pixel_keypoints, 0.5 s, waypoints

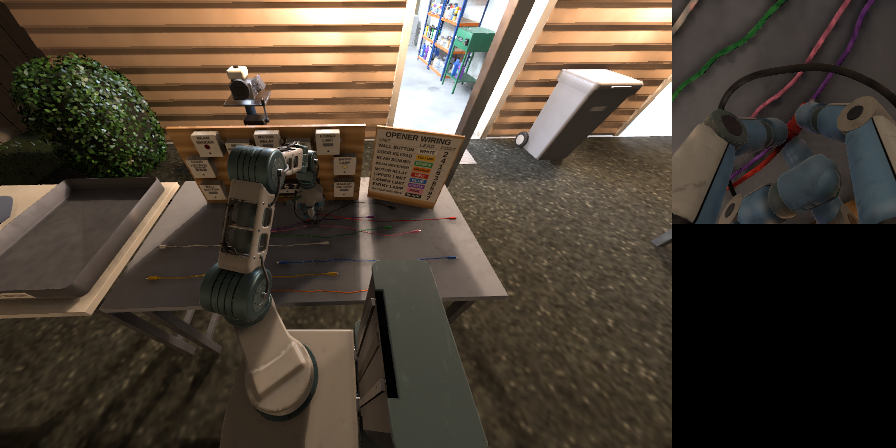R -96 -39 945, 3 67 74, -5 -74 67, 2, tips 0 -9 157, 26 0 160, 0 12 156, 24 0 99. Base. Head -90 48. Camera 727, 0 -67 -74

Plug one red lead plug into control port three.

R468434447470472457470469449t500505497i498500500m500495498r500500500 B500500500 E501500
